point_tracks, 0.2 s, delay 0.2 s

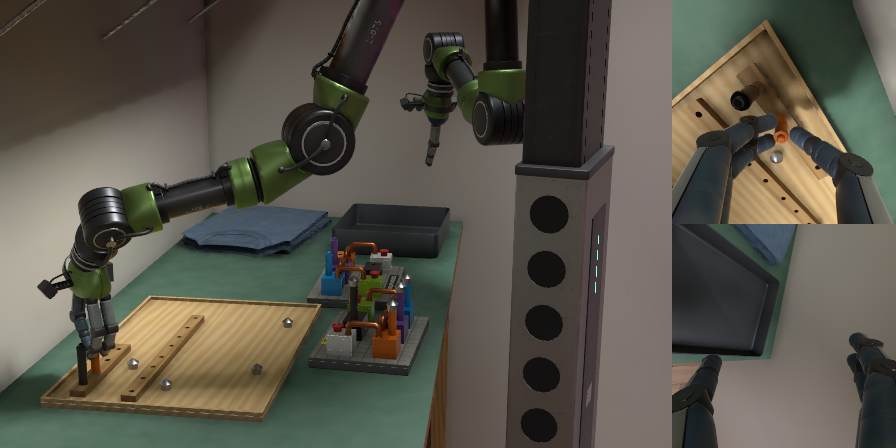R 202 -213 2373, -21 47 86, -19 -88 44, 126, tips 0 -75 146, 12 74 147, -12 74 147. L -392 196 1638, 1 97 25, -66 -19 73, 13, tips 0 15 145, 12 -15 147, -12 -15 147. Base. Camera 1481, 0 -97 -25
0: (436.5, 102.3, 2.270)
1: (428.6, 158.4, 2.341)
2: (414.6, 105.8, 2.405)
3: (0.000, -0.075, 0.146)
4: (0.012, 0.074, 0.147)
5: (-0.012, 0.074, 0.147)
10: (86.7, 273.5, 1.608)
11: (86.8, 341.9, 1.650)
12: (96.7, 347.5, 1.626)
13: (0.000, 0.015, 0.145)
14: (0.012, -0.015, 0.147)
15: (-0.012, -0.015, 0.147)
base: (0.000, 0.000, 0.000)

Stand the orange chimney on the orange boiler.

0: (436.4, 102.2, 2.270)
1: (428.6, 158.4, 2.341)
2: (414.5, 105.8, 2.405)
10: (86.7, 273.5, 1.608)
11: (88.8, 343.0, 1.646)
12: (94.8, 346.4, 1.631)
13: (0.000, 0.009, 0.145)
14: (0.012, -0.008, 0.147)
15: (-0.012, -0.008, 0.147)
